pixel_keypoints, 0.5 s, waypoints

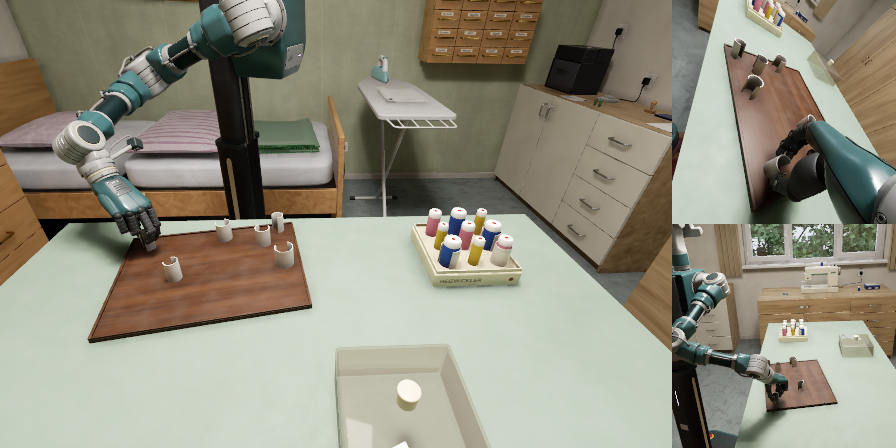R -431 23 765, -3 84 54, 86 29 -41, 24, tips 15 27 125, 24 66 125, 6 66 125, -10 40 67, -21 39 60. Base. Camera 487, 3 -84 -54

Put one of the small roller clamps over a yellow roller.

R292429484304500481312506490t501512497i499494499m500496498r500500495l500500497
